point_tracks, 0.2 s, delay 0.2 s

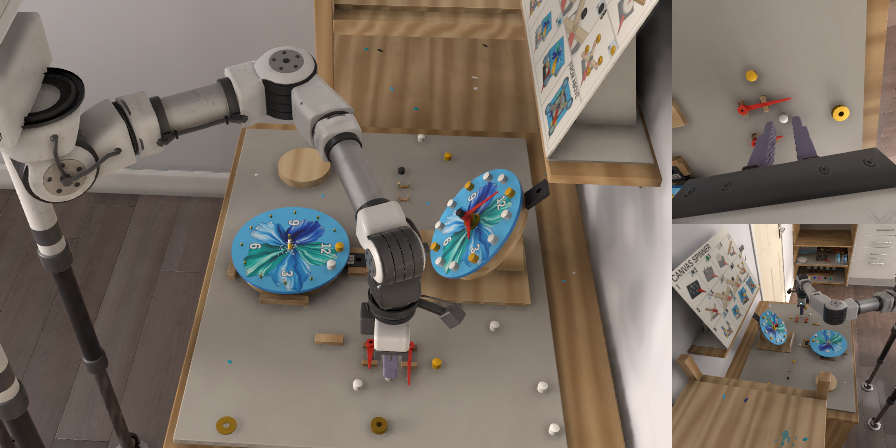R 81 202 1274, 2 72 69, -7 69 -72, 24. Base. Camera 1089, -1 -72 -70
0: (392.0, 307.1, 1.191)
1: (390.2, 348.3, 1.290)
2: (389.4, 372.2, 1.258)
base: (0.000, 0.000, 0.000)

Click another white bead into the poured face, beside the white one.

0: (390.8, 315.5, 1.204)
1: (389.2, 355.7, 1.303)
2: (388.3, 379.6, 1.272)
